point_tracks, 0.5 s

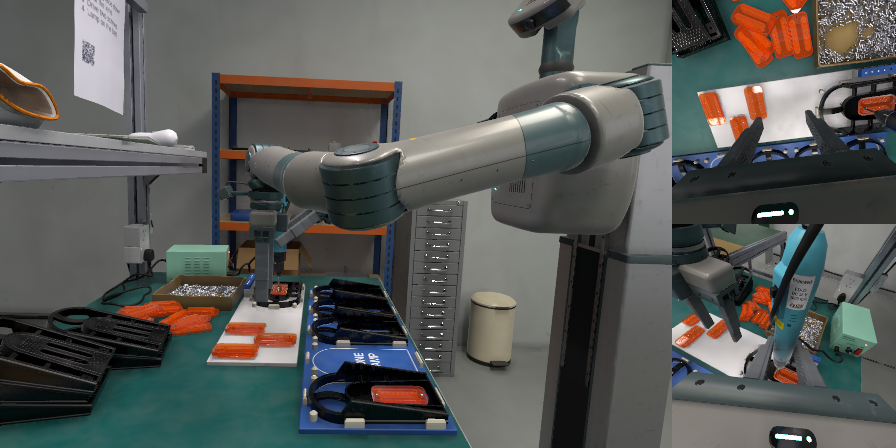R -139 38 1027, -77 59 -23, -37 -13 92, 36. L -147 134 864, -4 99 13, -5 -13 99, 79. Base. Camera 328, 4 -99 -13
0: (316.5, 209.6, 1.054)
1: (281.1, 240.3, 1.001)
2: (275.3, 236.5, 1.053)
10: (264.5, 230.4, 0.849)
11: (266.1, 281.5, 0.913)
12: (260.3, 295.2, 0.815)
base: (0.000, 0.000, 0.000)

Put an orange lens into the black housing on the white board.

0: (316.9, 211.6, 1.057)
1: (280.9, 241.7, 1.009)
2: (276.2, 238.5, 1.050)
10: (264.5, 230.3, 0.849)
11: (266.2, 281.4, 0.913)
12: (260.4, 295.1, 0.815)
